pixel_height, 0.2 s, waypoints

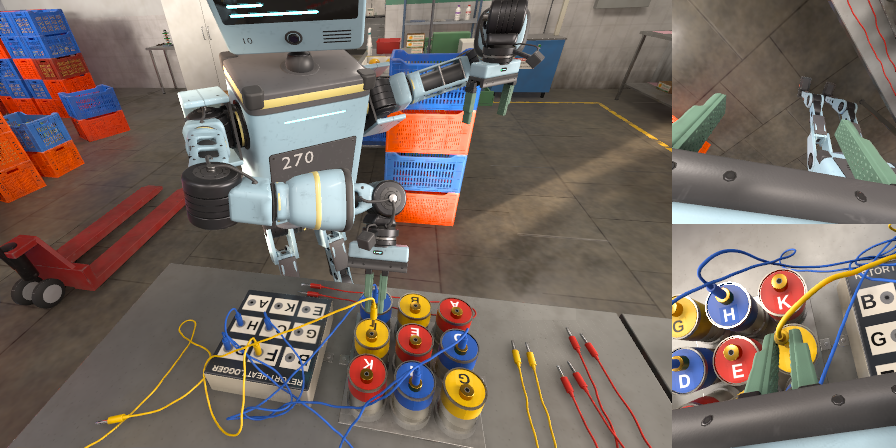R 53 503 428, -11 83 -55, -98 -1 19, 12. L 364 271 833, 0 100 -1, -89 0 -45, 110. Base. Camera 710, -3 58 81, 100 4 0

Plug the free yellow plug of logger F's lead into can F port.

R372308196500500500488 L484113438501500500500 B499500500
